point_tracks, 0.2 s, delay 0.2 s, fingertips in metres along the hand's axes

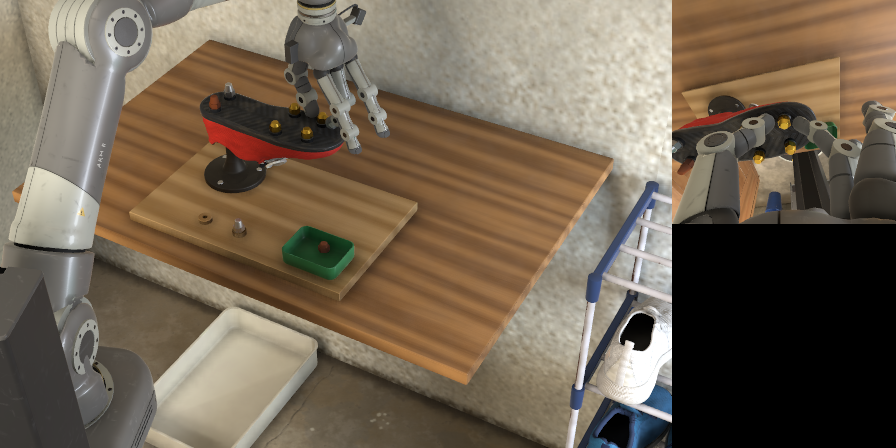R -23 -183 1821, 3 77 64, 69 44 -57, 24, tips 0 -25 176, 30 107 170, 0 22 178, -30 105 171. Camera 1211, -3 -77 -64
0: (317.9, 46.3, 1.745)
1: (311.9, 105.3, 1.834)
2: (330.6, 115.7, 1.809)
3 thumb: (0.000, -0.025, 0.176)
4 index: (0.030, 0.107, 0.170)
5 middle: (0.000, 0.022, 0.178)
6 ring: (-0.030, 0.105, 0.171)

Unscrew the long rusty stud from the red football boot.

0: (317.8, 43.5, 1.742)
1: (311.0, 102.4, 1.832)
2: (331.3, 113.6, 1.805)
3 thumb: (0.000, -0.026, 0.176)
4 index: (0.030, 0.123, 0.158)
5 middle: (0.000, 0.024, 0.178)
6 ring: (-0.030, 0.124, 0.157)
